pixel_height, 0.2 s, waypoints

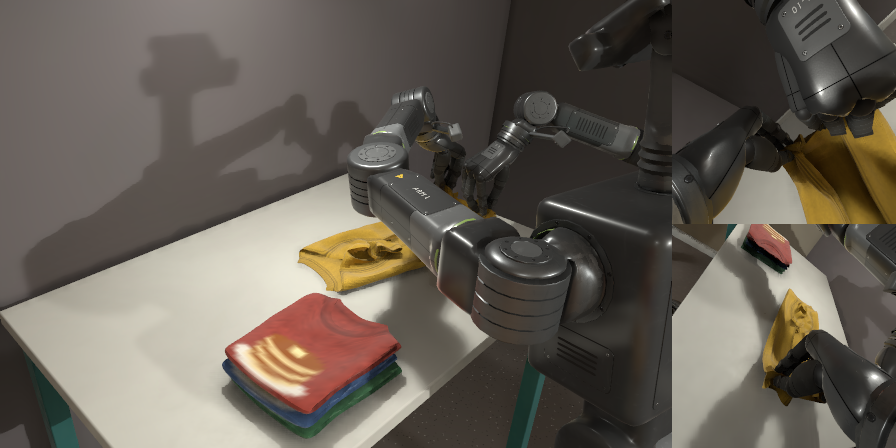R 317 549 1083, 0 100 0, -90 0 -43, 2, tips 14 34 125, 20 50 125, 3 51 126, -13 47 122, -28 49 109. L 255 550 1184, 0 100 -1, -81 0 -58, 1, tips 14 -36 125, 21 -53 126, 3 -51 126, -12 -47 122, -28 -49 109. Base. Camera 629, 1 48 88, 100 -3 0

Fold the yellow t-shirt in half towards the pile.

R479200100501500498498t503520493i499490496m501495497r500500500l500500500 L440178101502500499499t502482494i499512495m501506497r500500500l500500500
